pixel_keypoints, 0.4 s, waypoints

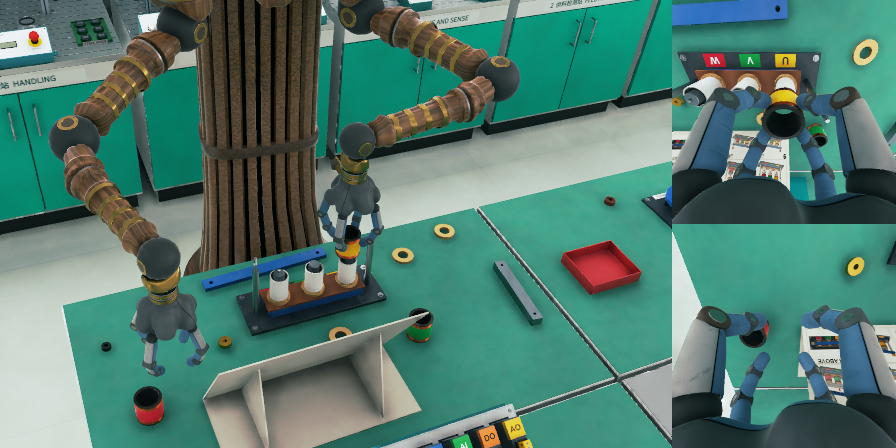R -355 277 1695, -5 75 66, 92 29 -25, 74, tips 0 -47 179, 47 0 179, 0 47 179, -47 0 179. L 32 29 1925, -5 76 65, 38 -59 72, 55, tips 0 37 179, 38 0 179, 0 -37 178, -37 0 178. Base. Camera 1478, 6 -76 -65

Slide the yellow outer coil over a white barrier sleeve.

R304688487291731487329754487t500500500i500500500m500500500r500500500 L515458500516505497507527502t500490495i486502495m499513495r513500494 B500500500
